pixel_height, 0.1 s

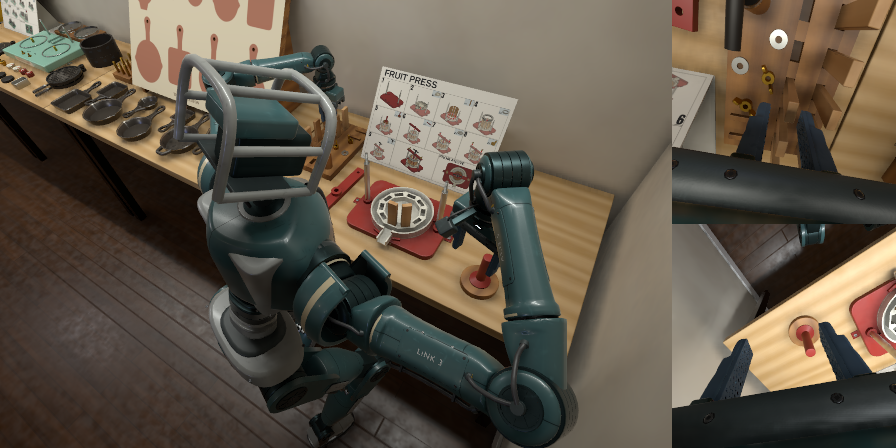R 208 603 408, 0 100 1, -60 -1 80, 69. L -86 763 1089, 0 100 0, -82 -1 58, 29. Base. Camera 896, -6 77 64, 100 8 0

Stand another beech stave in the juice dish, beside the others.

R474254294 L326118132501498500500 B500500500
